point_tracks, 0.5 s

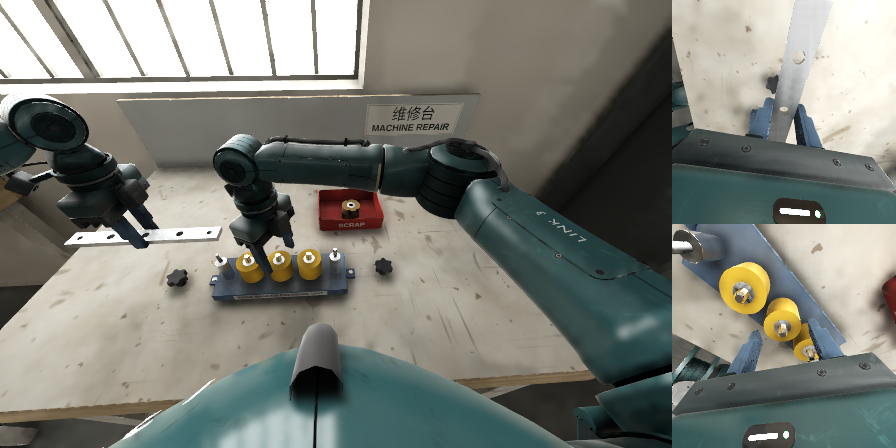R -120 64 467, 9 75 65, 46 -61 65, 64. L -365 21 429, 0 72 70, -6 -70 72, 30. Base. Head -3 45. Camera 461, 0 -71 -70
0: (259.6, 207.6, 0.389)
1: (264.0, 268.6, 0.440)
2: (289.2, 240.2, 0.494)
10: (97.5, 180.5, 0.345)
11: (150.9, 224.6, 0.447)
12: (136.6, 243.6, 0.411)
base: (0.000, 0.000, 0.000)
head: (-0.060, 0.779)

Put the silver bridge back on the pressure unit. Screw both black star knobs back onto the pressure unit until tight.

0: (309.8, 187.1, 0.362)
1: (306.1, 252.8, 0.416)
2: (327.7, 226.6, 0.467)
10: (177.3, 182.2, 0.345)
11: (210.1, 231.4, 0.435)
12: (206.5, 239.1, 0.421)
